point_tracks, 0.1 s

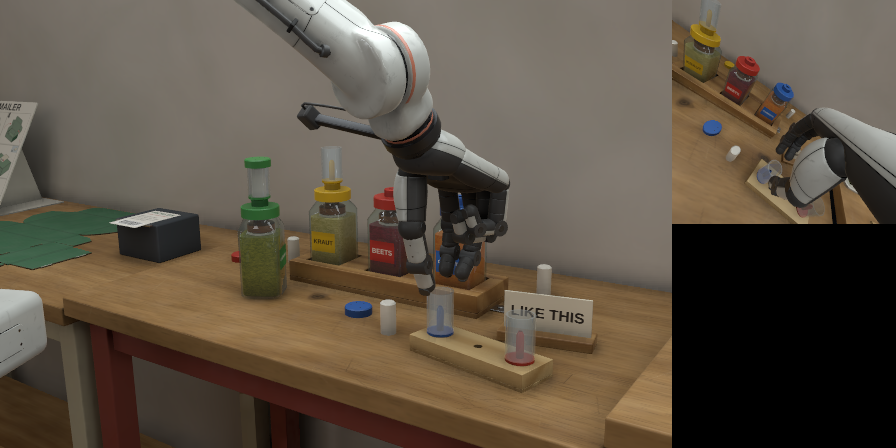R 129 58 957, 6 96 27, 65 -24 72, 41, tips 21 36 177, 33 98 178, 9 97 178, -14 57 94, -30 55 85. Base. Camera 393, -3 -97 -24
0: (437.1, 174.6, 0.925)
1: (425.6, 276.8, 0.935)
2: (452.9, 262.9, 0.978)
3: (0.021, 0.036, 0.177)
4: (0.033, 0.098, 0.178)
5: (0.009, 0.097, 0.178)
6: (-0.014, 0.057, 0.094)
7: (-0.030, 0.055, 0.085)
base: (0.000, 0.000, 0.000)

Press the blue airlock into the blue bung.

0: (437.1, 174.2, 0.925)
1: (425.5, 276.4, 0.935)
2: (452.9, 262.5, 0.979)
7: (-0.030, 0.055, 0.084)
